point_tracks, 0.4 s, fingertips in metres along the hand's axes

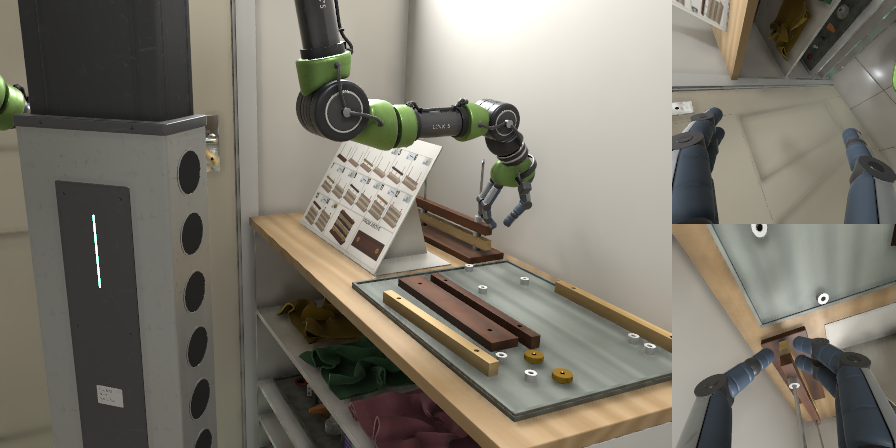R 348 -9 1359, -11 86 50, -98 -1 -20, 21, tips 0 -20 145, 12 18 146, -12 19 146. L -418 13 1398, 33 43 84, -30 89 -34, 126, tips 0 75 145, 12 -74 147, -12 -74 147. Base. Camera 475, 2 -96 -28
0: (513.0, 167.8, 1.298)
1: (507.7, 218.7, 1.363)
2: (489.7, 218.5, 1.355)
3 thumb: (0.000, -0.020, 0.145)
4 index: (0.012, 0.018, 0.146)
5 middle: (-0.012, 0.019, 0.146)
10: (109.8, 204.0, 1.297)
11: (130.6, 259.5, 1.373)
12: (157.3, 199.7, 1.423)
13 thumb: (0.000, 0.075, 0.145)
14 index: (0.012, -0.074, 0.147)
15 middle: (-0.012, -0.074, 0.147)
base: (0.000, 0.000, 0.000)

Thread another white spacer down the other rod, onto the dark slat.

0: (528.8, 190.8, 1.248)
1: (531.1, 247.9, 1.289)
2: (510.8, 248.0, 1.285)
3 thumb: (0.000, -0.020, 0.146)
4 index: (0.012, 0.020, 0.146)
10: (109.8, 204.1, 1.298)
11: (130.7, 259.5, 1.373)
12: (157.3, 199.7, 1.423)
